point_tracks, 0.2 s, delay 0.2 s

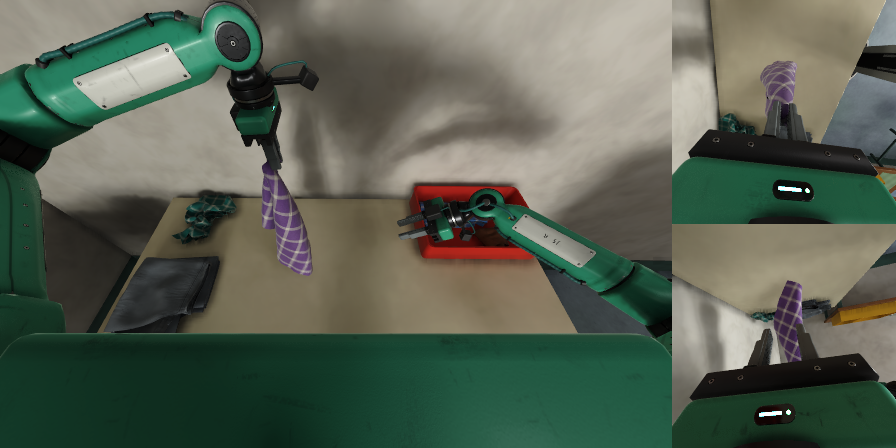R 192 15 654, -81 29 50, -7 81 -58, 35. L -124 -131 470, 6 58 81, 0 81 -58, 10. Base. Head 0 54. Camera 816, 0 -58 -82
0: (446.2, 215.4, 0.593)
1: (401.0, 220.6, 0.670)
2: (403.0, 236.5, 0.637)
10: (255.3, 100.0, 0.373)
11: (273.9, 164.3, 0.461)
12: (276.2, 154.8, 0.479)
base: (0.000, 0.000, 0.000)
head: (0.001, 0.951)

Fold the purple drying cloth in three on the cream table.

10: (255.4, 100.0, 0.373)
11: (274.1, 163.5, 0.463)
12: (276.0, 155.4, 0.478)
head: (-0.002, 0.952)
